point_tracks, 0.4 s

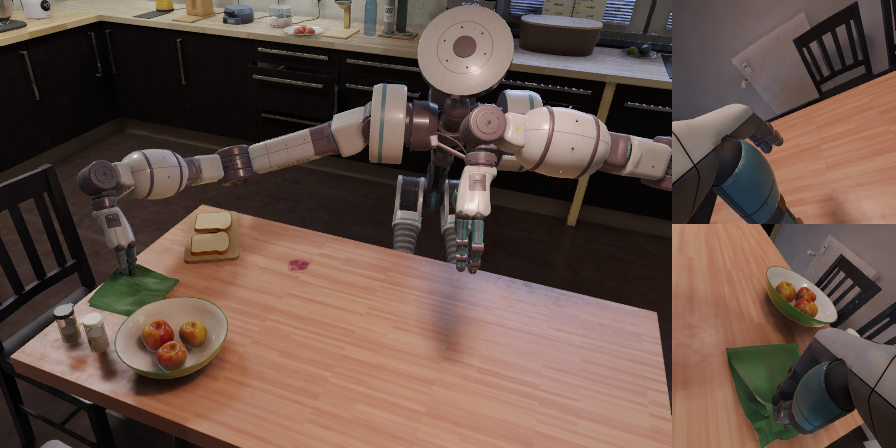R -562 118 1481, -1 85 53, 46 48 -75, 0, tips 21 48 154, 30 63 155, 7 61 154. L 271 45 1169, -2 85 53, 11 -52 85, 119, tips 22 14 152, 30 -130 154, 6 -130 154. Camera 937, 2 -85 -53
0: (119.4, 229.2, 1.418)
1: (127.4, 264.5, 1.489)
2: (128.6, 268.5, 1.474)
3: (0.021, 0.048, 0.154)
4: (0.030, 0.063, 0.155)
5: (0.007, 0.061, 0.154)
10: (469.6, 194.6, 1.106)
11: (458.6, 226.7, 1.228)
12: (464.5, 262.7, 1.110)
13: (0.022, 0.014, 0.152)
14: (0.030, -0.130, 0.154)
15: (0.006, -0.130, 0.154)

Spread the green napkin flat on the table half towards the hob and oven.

0: (116.9, 216.6, 1.392)
1: (125.1, 253.1, 1.463)
2: (126.4, 257.1, 1.447)
3: (0.027, 0.090, 0.133)
4: (0.028, 0.035, 0.141)
5: (0.007, 0.049, 0.147)
10: (469.8, 194.5, 1.106)
11: (458.7, 226.6, 1.228)
12: (464.6, 262.6, 1.110)
